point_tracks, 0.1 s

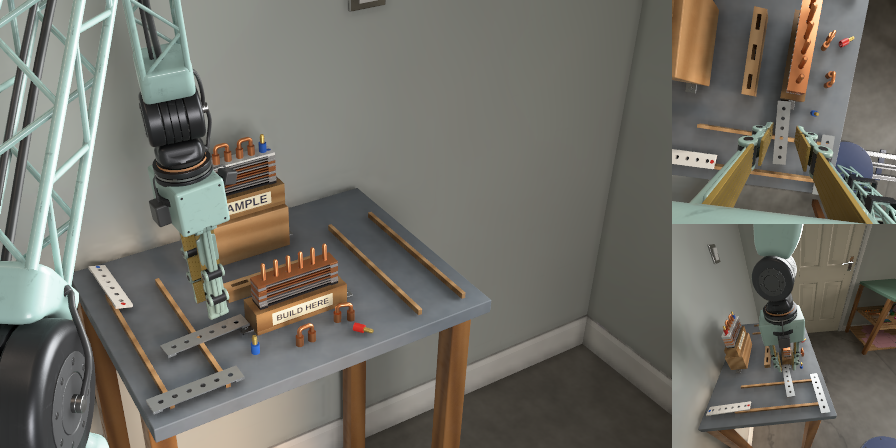R -213 121 1505, 9 84 54, 52 42 -74, 44. Base. Camera 1795, -1 -85 -53
0: (196.3, 235.5, 1.440)
1: (200.6, 285.6, 1.529)
2: (216.5, 304.0, 1.481)
base: (0.000, 0.000, 0.000)

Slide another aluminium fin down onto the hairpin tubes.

0: (202.0, 244.3, 1.449)
1: (201.0, 293.4, 1.537)
2: (217.9, 312.7, 1.491)
